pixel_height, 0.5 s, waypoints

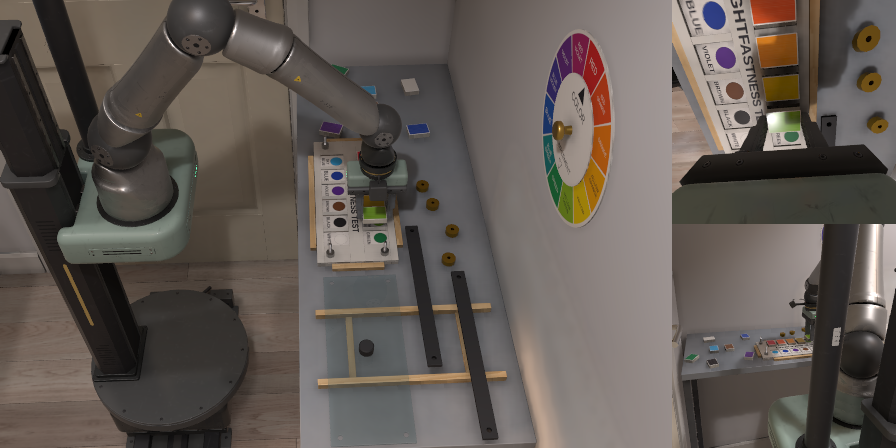R 76 1063 959, 0 100 0, 100 0 4, 47. Base. Camera 1103, 0 75 66, 100 0 0

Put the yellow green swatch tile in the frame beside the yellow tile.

R374212032500499500490 B500500500
